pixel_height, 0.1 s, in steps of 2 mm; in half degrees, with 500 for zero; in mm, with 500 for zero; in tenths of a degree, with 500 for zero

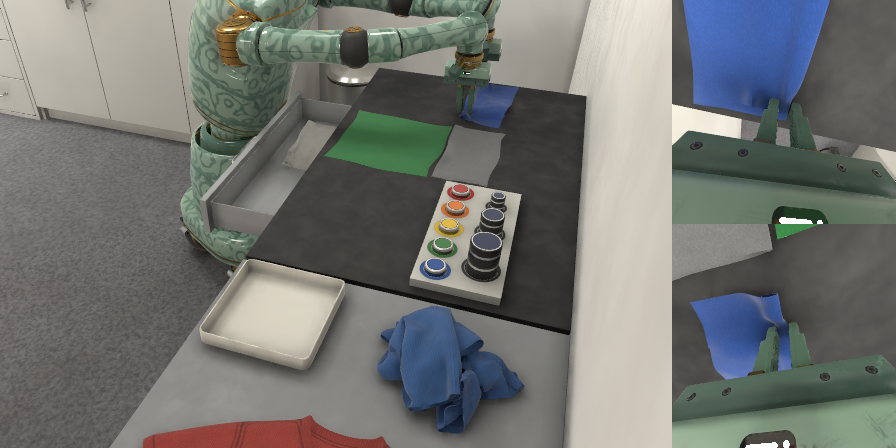R 335 760 1484, 4 100 -3, -94 5 33, 14. L 397 760 1646, 5 100 -1, -94 5 33, 15. Base. Camera 1553, 0 61 79, 100 0 0

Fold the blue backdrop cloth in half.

R465108396500500500496 L477081396500500500495 B500500500
